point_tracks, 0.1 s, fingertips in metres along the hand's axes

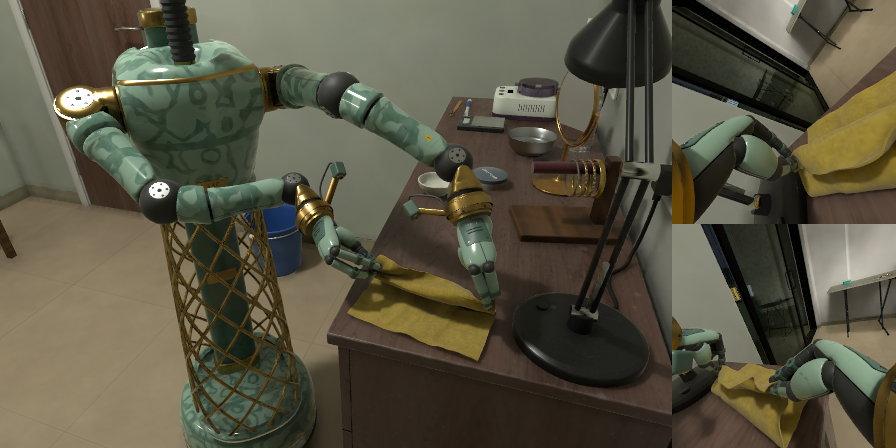R 58 67 706, 87 50 1, -28 50 -82, 0, tips 13 33 105, 20 41 105, 4 39 106. L 208 107 640, 30 90 32, 4 -35 94, 0, tips 13 -34 104, 14 -47 105, 6 -37 54. Camera 1277, -4 -86 -51
0: (305.0, 227.5, 0.705)
1: (374.2, 263.1, 0.714)
2: (371.5, 270.6, 0.698)
3 thumb: (0.013, 0.033, 0.105)
4 index: (0.020, 0.041, 0.105)
5 middle: (0.004, 0.039, 0.106)
10: (467.1, 222.1, 0.601)
11: (483.3, 296.2, 0.649)
12: (487.2, 303.5, 0.630)
13 thumb: (0.013, -0.034, 0.104)
14 index: (0.014, -0.047, 0.105)
15 middle: (0.006, -0.037, 0.054)

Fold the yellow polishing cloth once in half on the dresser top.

0: (308.2, 219.8, 0.709)
1: (377.0, 255.3, 0.719)
2: (374.3, 262.6, 0.702)
3 thumb: (0.014, 0.050, 0.099)
4 index: (0.016, 0.031, 0.100)
5 middle: (0.004, 0.033, 0.103)
10: (469.3, 213.7, 0.598)
11: (485.5, 288.8, 0.646)
12: (489.4, 295.9, 0.627)
13 thumb: (0.013, -0.038, 0.102)
14 index: (0.014, -0.043, 0.103)
15 middle: (0.005, -0.037, 0.054)
